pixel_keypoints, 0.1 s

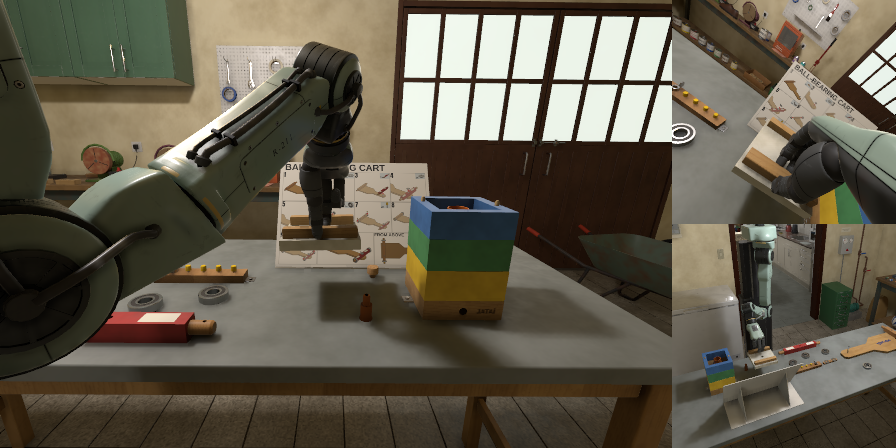R -34 2 563, -2 95 30, 0 -30 95, 17, tips 19 42 150, 28 77 150, 5 78 149, -13 49 79. Camera 325, 1 -96 -26

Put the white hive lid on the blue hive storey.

R498362468495468485495464460t500521493i500490497m501489495r500500500
